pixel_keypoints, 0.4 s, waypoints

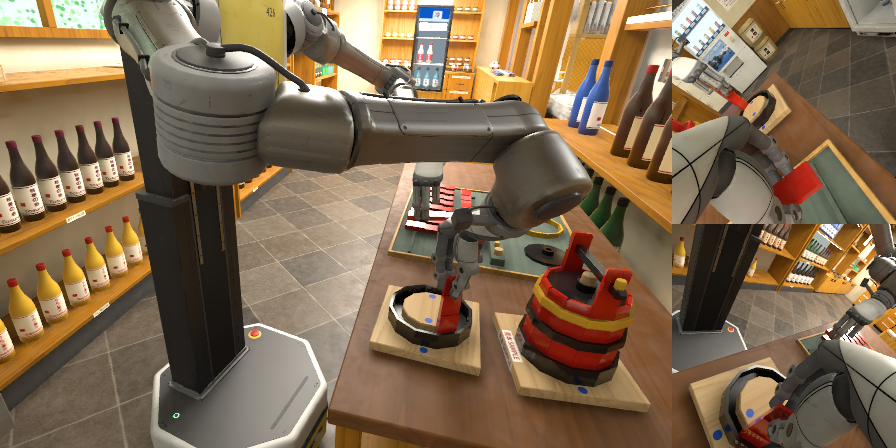R 179 95 602, -3 91 41, -21 -41 89, 9, tips 16 38 134, 26 63 136, 7 63 135, -11 47 60. L 213 -29 955, 9 91 40, 29 -40 87, 27, tips 15 -30 134, 25 -74 135, 6 -73 135, -11 -45 61. Base. Camera 1267, 4 -90 -43

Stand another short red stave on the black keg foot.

R630458482624580472611559491t499494500i500505500m500505500r500497508 L568408471595469442595477454t501485496i499508498m500508497r500499499 B500500500
